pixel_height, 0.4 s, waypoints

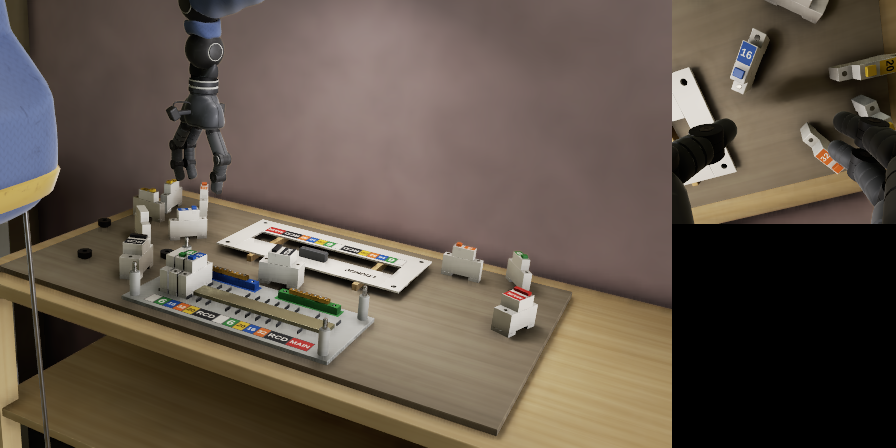R -247 477 1575, 0 100 -1, -69 1 73, 89, tips 0 -56 176, 15 56 178, -15 55 178. Base. Camera 598, 3 33 94, 100 -8 0

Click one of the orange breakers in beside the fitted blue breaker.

R200170112502554499499t500500500i500500500m500500500 B500500500
